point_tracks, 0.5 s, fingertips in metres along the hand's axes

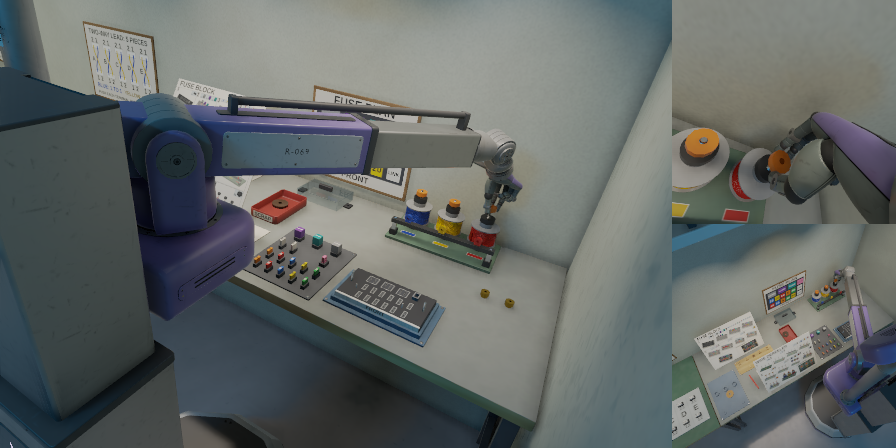R 432 -46 1205, -9 87 49, 72 -28 63, 23, tips 15 27 122, 25 65 123, 6 64 123, -8 28 66, -17 31 57. Base. Camera 656, 10 -86 -49
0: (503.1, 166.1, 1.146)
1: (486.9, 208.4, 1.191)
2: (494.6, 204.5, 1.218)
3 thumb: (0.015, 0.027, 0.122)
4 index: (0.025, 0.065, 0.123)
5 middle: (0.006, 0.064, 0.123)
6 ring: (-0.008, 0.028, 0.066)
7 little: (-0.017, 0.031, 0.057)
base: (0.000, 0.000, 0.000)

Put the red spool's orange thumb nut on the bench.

0: (504.9, 161.0, 1.138)
1: (489.8, 203.1, 1.188)
2: (494.5, 200.5, 1.206)
3 thumb: (0.016, 0.040, 0.118)
4 index: (0.023, 0.057, 0.121)
5 middle: (0.006, 0.057, 0.120)
6 ring: (-0.008, 0.029, 0.064)
7 little: (-0.017, 0.031, 0.058)
